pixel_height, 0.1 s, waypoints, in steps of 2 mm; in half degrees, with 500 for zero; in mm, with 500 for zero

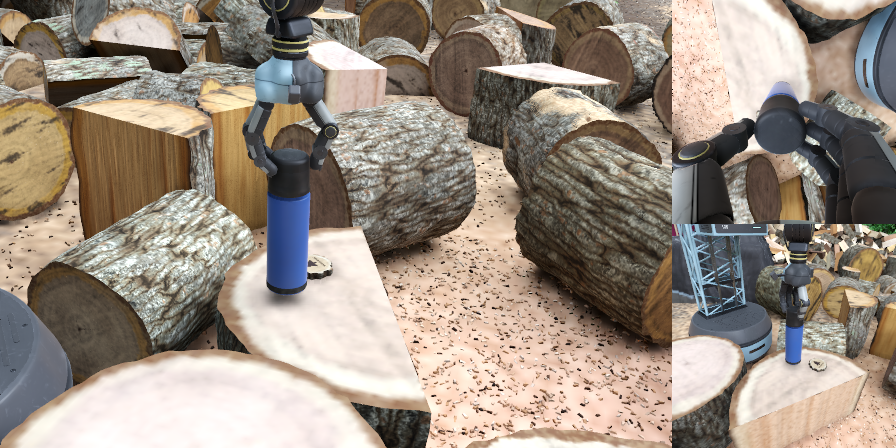R -59 440 1166, 0 100 0, -100 0 -9, 66, tips 0 -50 175, 30 27 178, 0 39 178, -30 27 178. Camera 1026, 2 43 90, 100 -6 0

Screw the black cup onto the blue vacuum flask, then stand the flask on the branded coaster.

R298136304500488500485t500529494i500486496m500481496r500487496
